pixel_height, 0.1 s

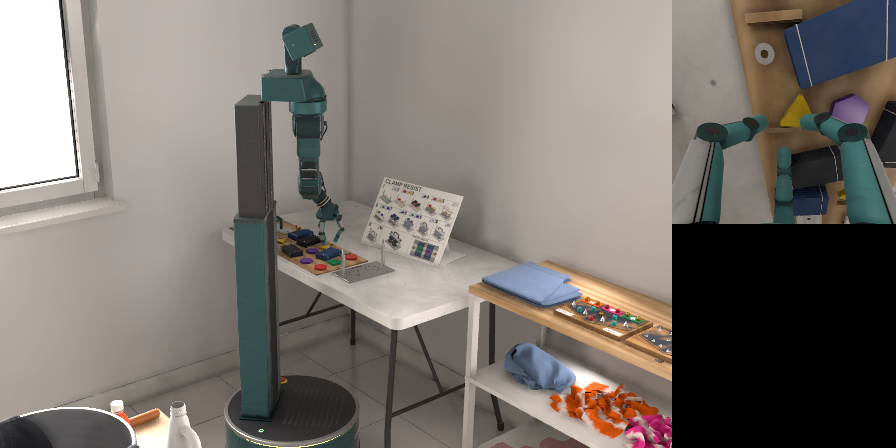R -38 1243 3484, 0 100 0, -100 0 -3, 44, tips 0 -30 152, 27 15 153, -26 15 153. Base. Camera 1288, 0 32 95, 100 0 0

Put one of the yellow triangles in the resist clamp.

R328241032500500500501i501501500m500500500 B500500500
